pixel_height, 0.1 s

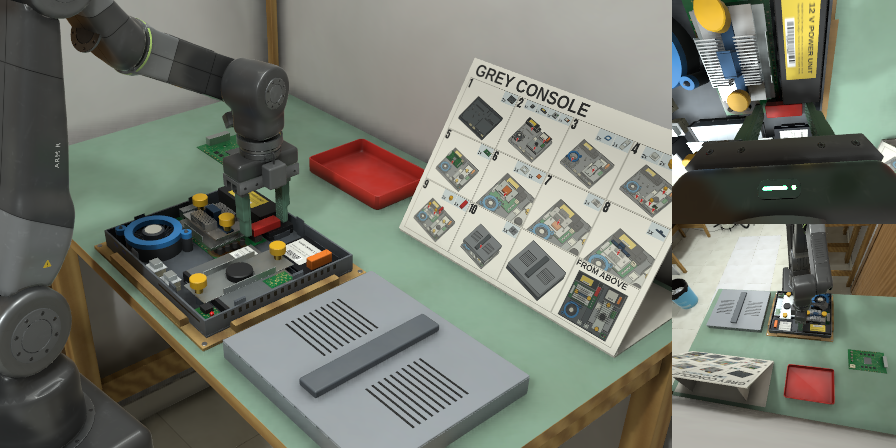R -113 696 1166, 0 100 0, 77 0 64, 60. Base. Camera 734, 0 52 86, 100 0 0

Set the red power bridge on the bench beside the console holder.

R263220038500500500460 B500500500
